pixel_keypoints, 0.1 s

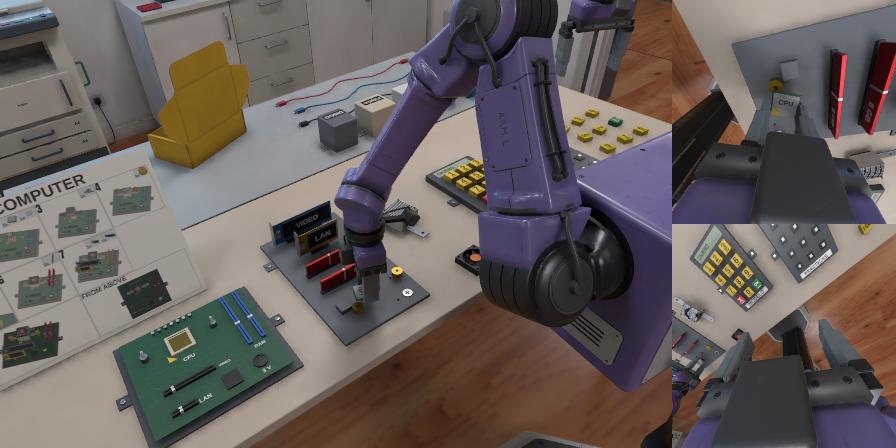R 485 -306 965, 8 78 62, 99 -12 2, 94. L 59 116 927, 8 78 62, -21 -60 77, 37. Base. Camera 718, -8 -78 -62

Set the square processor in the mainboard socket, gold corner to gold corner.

R763164500720267500777257500 L495525486500584486501615489 B500500500
